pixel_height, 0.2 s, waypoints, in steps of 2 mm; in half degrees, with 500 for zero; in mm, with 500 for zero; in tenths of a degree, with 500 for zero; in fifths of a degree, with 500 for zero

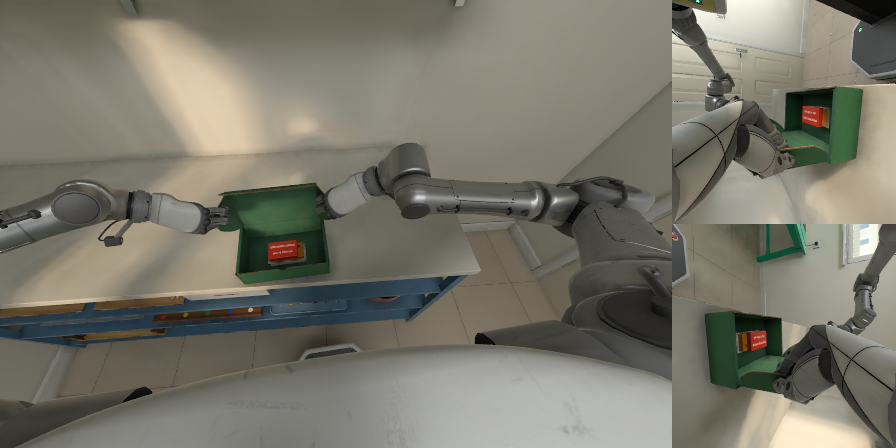R -20 488 385, -42 73 55, -78 2 -63, 0, tips 17 40 134, 24 53 135, 6 55 134, -11 55 132. L -297 489 347, 24 73 64, -93 -3 37, 0, tips 17 -42 134, 19 -55 135, 6 -56 135, -11 -56 132. Base. Head -8 56. Camera 1478, 0 83 56, 100 0 0

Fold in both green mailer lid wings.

R325207494503519502501t503527488i497487493m500497498r500493497 L221219493503481499501t497473488i502516492m500507497r500506498 B500501499 E500499
